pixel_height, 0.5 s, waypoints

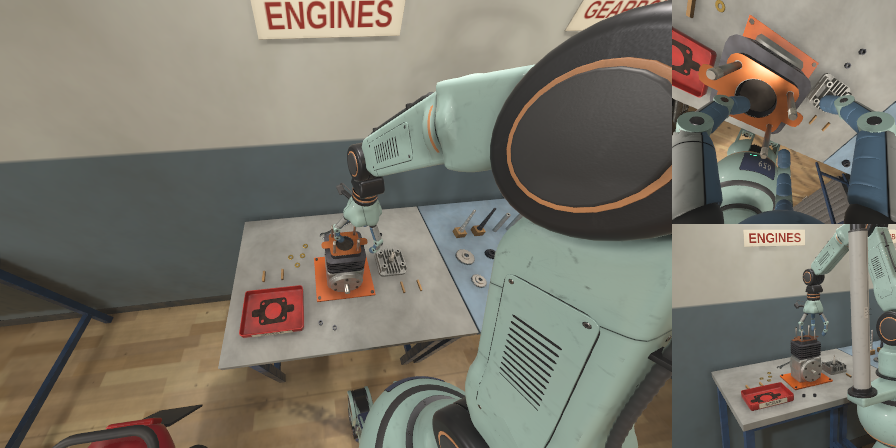R 66 511 383, 0 100 0, 99 0 13, 88, tips 0 -51 145, 46 26 146, -46 26 146. Base. Head -8 50. Camera 744, 0 77 64, 100 0 0

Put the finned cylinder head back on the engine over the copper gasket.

R365221290499464500528t500484502i511506501m489506501 B500500500
